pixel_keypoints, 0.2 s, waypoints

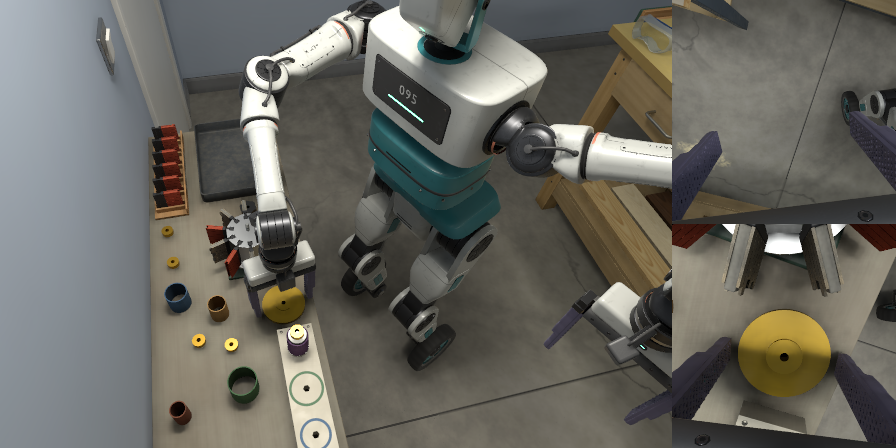R -112 164 1034, -4 59 80, 91 -30 27, 104. L 374 221 706, -4 60 80, -62 -64 45, 128. Base. Camera 1812, 4 -60 -80

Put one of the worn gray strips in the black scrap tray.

R443555470417616472474586473 L797675500 B500500500
